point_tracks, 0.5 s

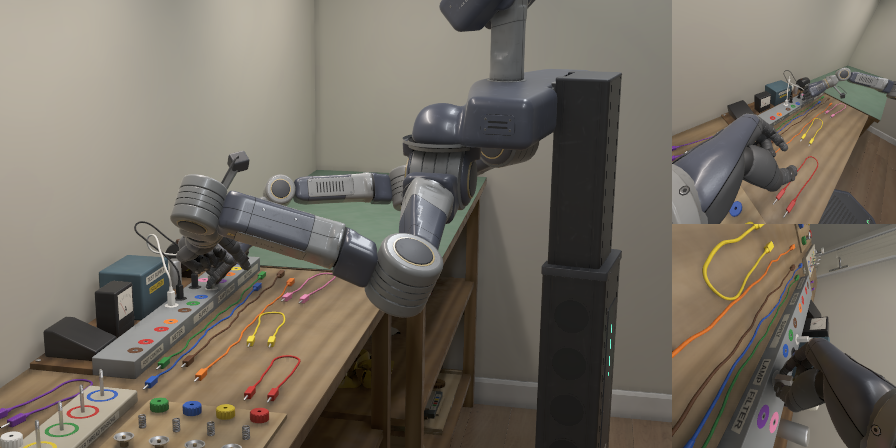R -260 122 2170, -54 75 39, -32 24 -92, 1, tips 16 38 122, 15 65 125, 6 43 69, -10 40 61, -21 39 56. L -162 59 1621, 49 56 66, 72 16 -67, 13, tips 15 -27 125, 15 -67 125, 6 -43 74, -10 -40 66, -21 -39 59. Base. Camera 681, 0 -97 -24
0: (241.7, 238.3, 2.123)
1: (215.6, 278.7, 2.179)
2: (211.5, 281.5, 2.160)
3: (0.016, 0.038, 0.122)
4: (0.015, 0.065, 0.125)
5: (0.006, 0.043, 0.069)
6: (-0.010, 0.040, 0.061)
7: (-0.021, 0.039, 0.056)
10: (189.3, 217.4, 1.542)
11: (240.4, 261.7, 1.610)
12: (226.7, 257.8, 1.633)
13: (0.015, -0.027, 0.125)
14: (0.015, -0.067, 0.125)
15: (0.006, -0.043, 0.074)
16: (-0.010, -0.040, 0.066)
17: (-0.021, -0.039, 0.059)
base: (0.000, 0.000, 0.000)

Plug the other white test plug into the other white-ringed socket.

0: (246.5, 224.9, 2.105)
1: (221.0, 265.1, 2.166)
2: (214.4, 269.3, 2.136)
3: (0.015, 0.027, 0.125)
4: (0.015, 0.066, 0.125)
5: (0.006, 0.043, 0.074)
6: (-0.010, 0.040, 0.067)
7: (-0.021, 0.039, 0.060)
10: (189.6, 217.2, 1.542)
11: (240.6, 261.5, 1.610)
12: (227.1, 257.6, 1.633)
13: (0.016, -0.027, 0.124)
16: (-0.010, -0.041, 0.065)
17: (-0.022, -0.039, 0.060)
